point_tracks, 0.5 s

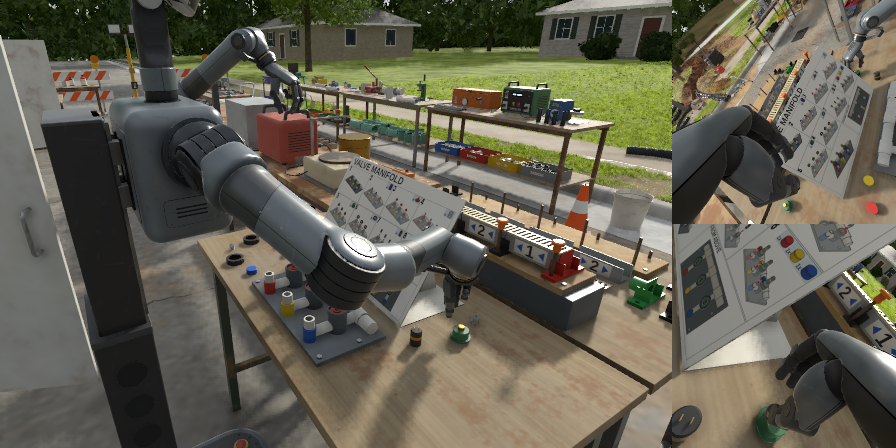R 278 200 1014, -1 92 40, 32 -38 87, 30, tips 17 23 123, 26 70 124, 6 70 125, -13 40 66. L -153 -356 1286, 0 92 39, -99 -6 14, 19, tips 17 -29 124, 25 -65 124, 6 -65 125, -13 -40 67. Base. Camera 665, 0 -92 -39
0: (455.2, 262.0, 0.966)
1: (448.4, 311.1, 0.992)
2: (450.0, 299.7, 1.036)
3: (0.017, 0.023, 0.123)
4: (0.026, 0.070, 0.124)
5: (0.006, 0.070, 0.125)
6: (-0.013, 0.040, 0.066)
10: (283.7, 66.5, 1.239)
11: (279.3, 107.8, 1.289)
12: (291.7, 108.1, 1.284)
13: (0.017, -0.029, 0.124)
14: (0.025, -0.065, 0.124)
15: (0.006, -0.065, 0.125)
16: (-0.013, -0.040, 0.067)
base: (0.000, 0.000, 0.000)

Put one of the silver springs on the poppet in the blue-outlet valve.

0: (482.7, 260.0, 1.011)
1: (473.7, 306.9, 1.037)
2: (478.2, 297.4, 1.077)
3: (0.017, 0.023, 0.124)
4: (0.025, 0.070, 0.124)
5: (0.006, 0.070, 0.124)
10: (283.8, 66.5, 1.240)
11: (279.2, 107.8, 1.289)
12: (291.8, 108.1, 1.284)
14: (0.025, -0.066, 0.124)
16: (-0.013, -0.040, 0.066)
